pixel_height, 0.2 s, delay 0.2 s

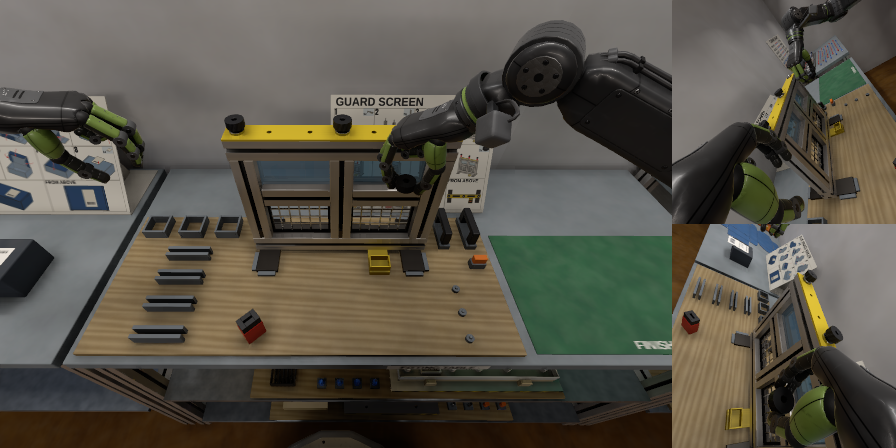R 112 323 368, 0 100 1, -87 -1 50, 26, tips 15 27 124, 23 68 125, 6 68 125, -10 43 56, -22 42 51. L -321 284 364, 33 94 12, -88 35 -32, 43, tips 15 -18 125, 24 -76 125, 6 -75 125, -10 -41 66, -22 -39 60. Base. Head 0 49. Camera 626, 0 75 66, 100 0 0

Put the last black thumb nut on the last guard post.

R441129365500497500485t501510498i499495499m500496499r500500500l501499501 L116164342500500500501t500500500m500500500r500500499l500500500 B500500500
